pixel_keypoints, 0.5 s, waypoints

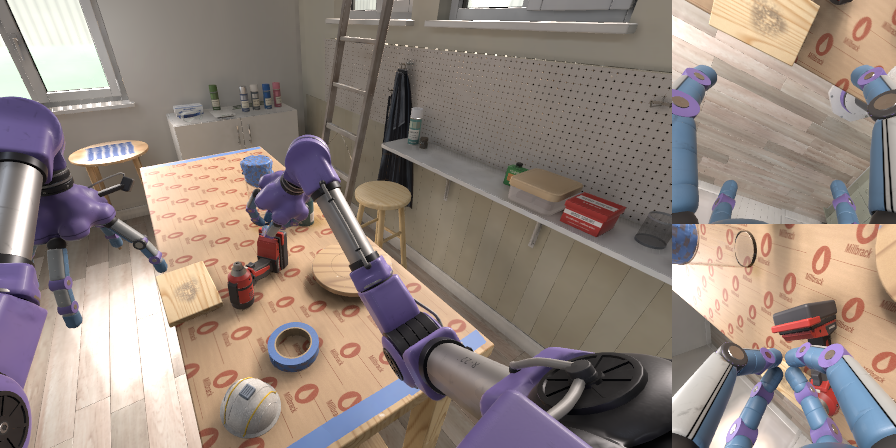R -177 -2 841, -46 46 76, -4 84 -54, 12, tips 0 -16 178, 16 0 177, 0 15 177, -15 0 177. L -452 94 616, 0 84 54, 97 -13 20, 195, tips 0 110 179, 110 0 179, 0 -110 179, -110 0 179. Camera 1551, 0 -84 -54

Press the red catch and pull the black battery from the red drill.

R446466511432491512429511507t500498501i502500502m500503502r497500502 L235493499
